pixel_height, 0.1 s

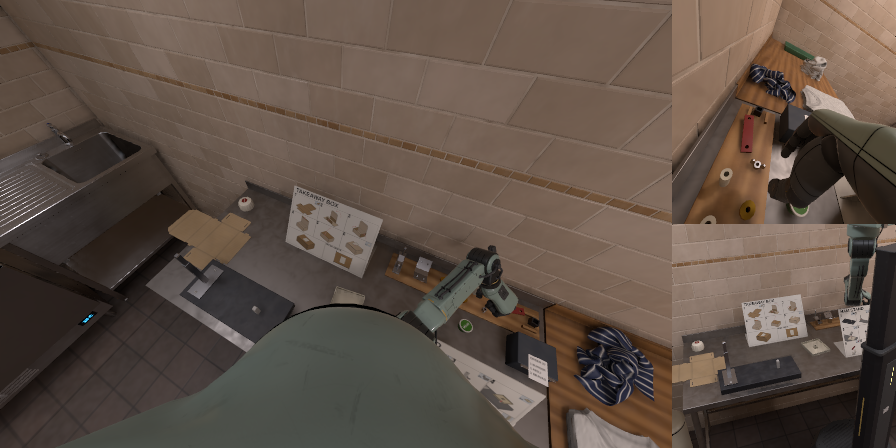R 565 838 272, 9 99 11, 71 2 -71, 23, tips 20 26 148, 20 86 150, 8 52 90, -13 49 80. Base. Head 6 53. Camera 963, 0 80 60, 100 0 0

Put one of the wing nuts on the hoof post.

R490307091501501497499t500500500i500499500m500500500r500500499 B500500500
